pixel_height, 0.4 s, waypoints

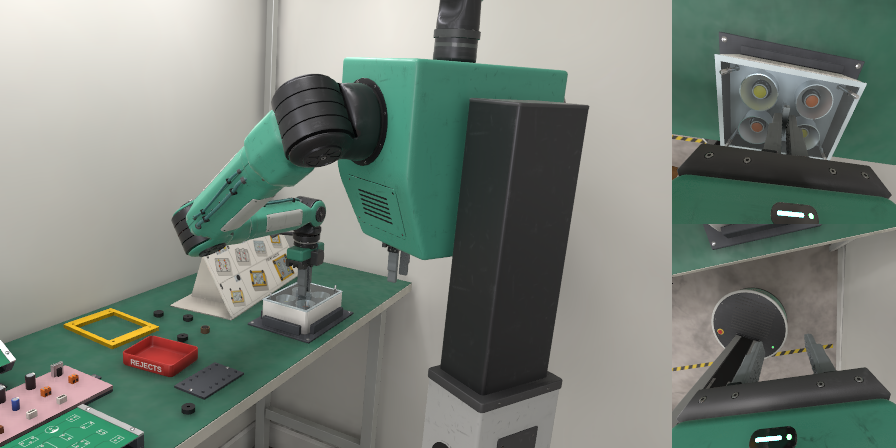R 175 455 1362, 0 100 0, 49 0 87, 56. L -50 552 1475, 0 100 -1, 49 0 87, 7. Base. Camera 635, 1 24 97, 100 -6 0

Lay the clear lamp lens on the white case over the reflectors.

R397272180500500500500 L303289083500500500511 B500500500
